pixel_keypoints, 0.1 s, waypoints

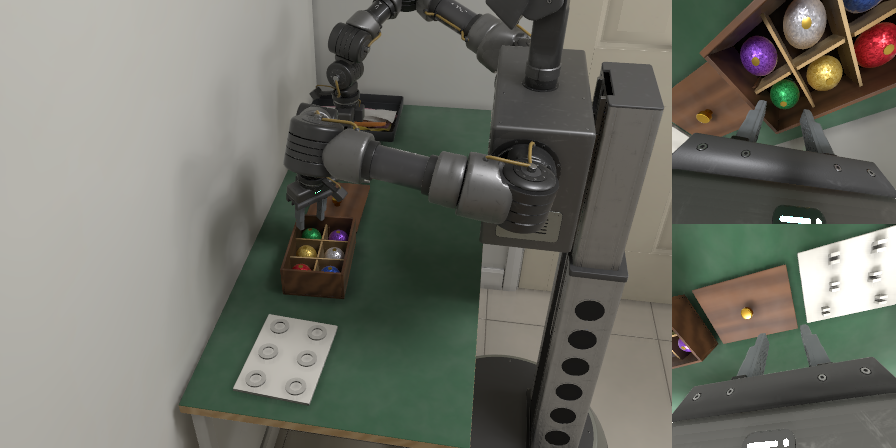R 29 -210 1859, 3 79 61, 20 -60 77, 45. L -62 -11 1708, -5 72 69, -80 39 -46, 49. Base. Camera 1120, -4 -79 -61

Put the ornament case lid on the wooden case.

R509319500 L474433498462498498485481498
